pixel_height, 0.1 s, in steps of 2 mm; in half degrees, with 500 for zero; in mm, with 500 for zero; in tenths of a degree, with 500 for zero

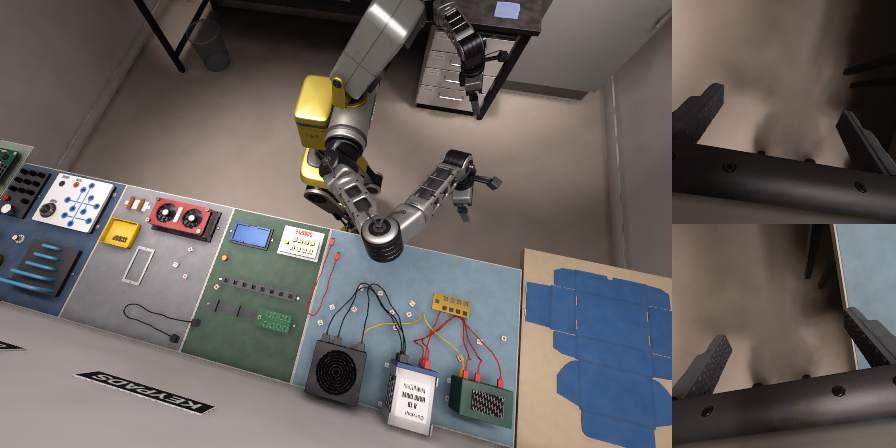R 361 882 393, 43 90 -10, -22 0 -98, 110. L 450 880 782, 43 90 -10, -22 0 -98, 110. Base. Camera 1935, -5 94 34, 100 5 0

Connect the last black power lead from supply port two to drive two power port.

R467200527500500500500 L477097528500500500500 B448502446
